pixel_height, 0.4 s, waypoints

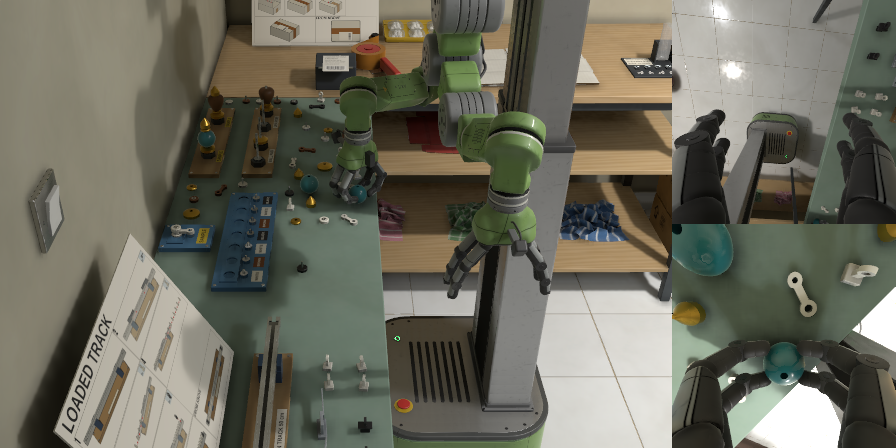R 43 1002 1612, 0 100 0, 79 0 61, 25, tips 19 -21 131, 18 21 131, -18 22 131, -18 -21 131. L 253 807 1036, 0 100 0, -100 0 -7, 126, tips 18 74 147, 18 -74 147, -18 -74 147, -18 74 147. Base. Camera 1016, 0 56 83, 100 1 0

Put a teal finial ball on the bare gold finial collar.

R356196014500500500487t500499497i500493496m500492496r500507496 L496281209500500500500 B500500500
